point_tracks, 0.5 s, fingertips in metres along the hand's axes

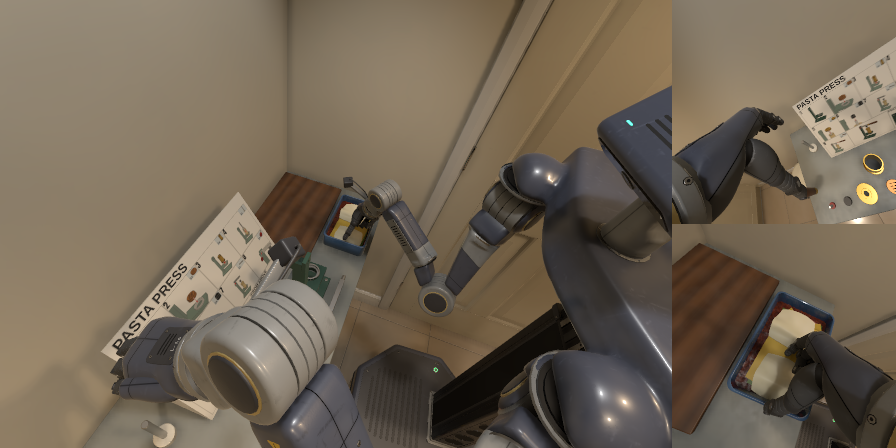R 44 17 1020, -49 72 50, 26 -42 87, 56, tips 15 -2 125, 15 94 126, 6 43 74, -10 40 66, -21 39 59. L -172 174 378, -12 66 74, 96 27 -8, 96, tips 15 12 123, 21 -106 124, 4 -106 125, -13 -107 122, -28 -104 102. Base. Camera 1603, 12 -66 -74
0: (368.6, 200.5, 0.960)
1: (345.8, 233.5, 0.987)
2: (351.1, 223.3, 1.053)
3 thumb: (0.015, -0.002, 0.125)
4 index: (0.015, 0.094, 0.126)
5 middle: (0.006, 0.043, 0.074)
6 ring: (-0.010, 0.040, 0.066)
7 little: (-0.021, 0.039, 0.059)
10: (164.7, 326.1, 0.289)
11: (237.2, 382.5, 0.374)
12: (148.6, 352.6, 0.383)
13 thumb: (0.015, 0.012, 0.123)
14 index: (0.021, -0.106, 0.124)
15 middle: (0.004, -0.106, 0.125)
16 ring: (-0.013, -0.107, 0.122)
17 little: (-0.028, -0.104, 0.102)
base: (0.000, 0.000, 0.000)

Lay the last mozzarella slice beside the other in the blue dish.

0: (370.1, 195.8, 0.951)
1: (347.0, 229.3, 0.977)
2: (352.3, 219.1, 1.044)
3 thumb: (0.015, -0.002, 0.124)
4 index: (0.014, 0.095, 0.126)
7 little: (-0.022, 0.039, 0.059)
10: (164.9, 325.9, 0.289)
11: (237.4, 382.3, 0.374)
12: (148.8, 352.4, 0.383)
